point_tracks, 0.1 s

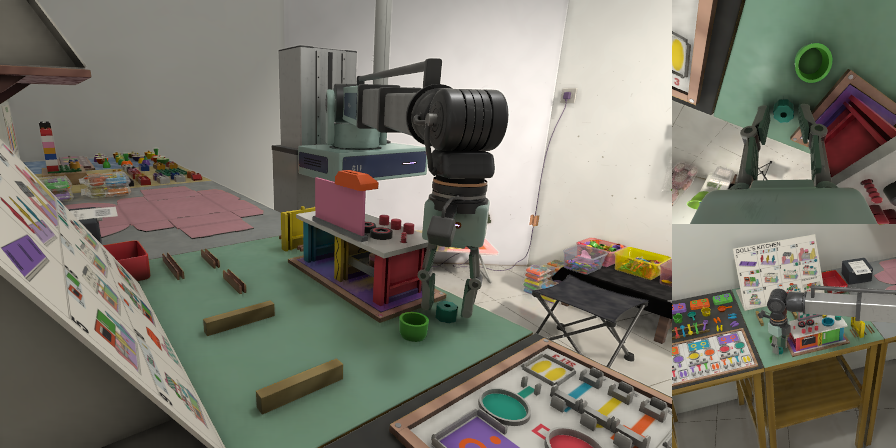R 146 99 531, -1 96 28, -92 -12 37, 38. Camera 269, 1 -96 -28
0: (455.7, 210.1, 0.497)
1: (469.6, 303.2, 0.520)
2: (424.6, 294.6, 0.542)

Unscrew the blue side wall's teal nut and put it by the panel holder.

0: (455.6, 210.5, 0.497)
1: (469.5, 303.6, 0.520)
2: (424.6, 295.1, 0.542)
